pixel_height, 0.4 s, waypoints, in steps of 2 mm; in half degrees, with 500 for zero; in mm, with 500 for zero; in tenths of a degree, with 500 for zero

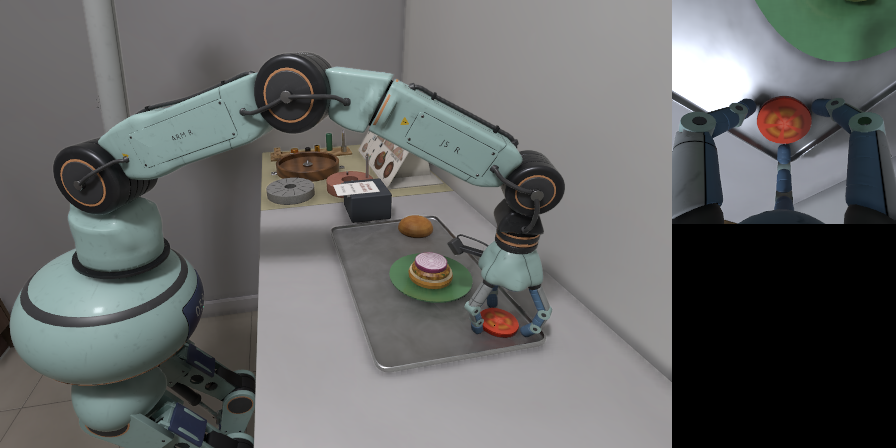R 264 456 488, 1 100 1, 92 -1 38, 72, tips 0 -44 147, 38 22 147, -38 22 146. Base. Camera 1325, -2 47 88, 100 4 0

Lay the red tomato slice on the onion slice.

R498318434500500500471t500510498i488493497m512493497 B500500500
